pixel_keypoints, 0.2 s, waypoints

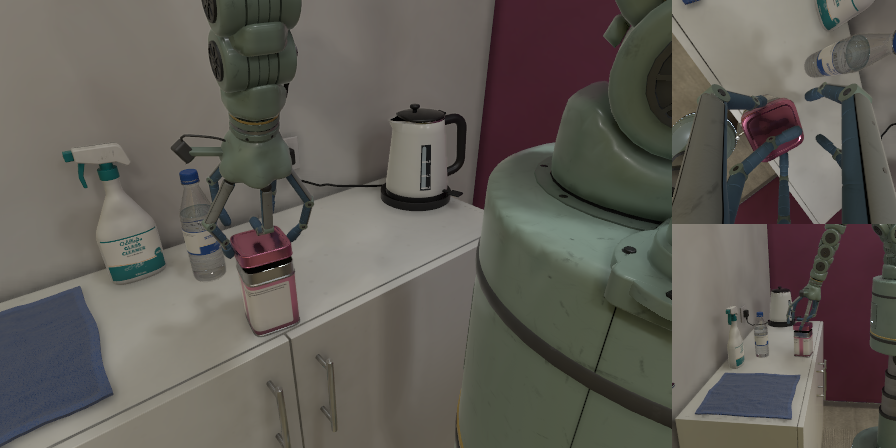R -121 19 661, -11 69 72, 72 -44 53, 93, tips 0 -50 191, 56 -18 191, 34 47 192, -29 40 192, 18 6 171. Camera 470, -5 -88 -46

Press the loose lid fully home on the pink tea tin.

R421432506396542511447499499t500513498i500500500m500500500r511485497l499500500
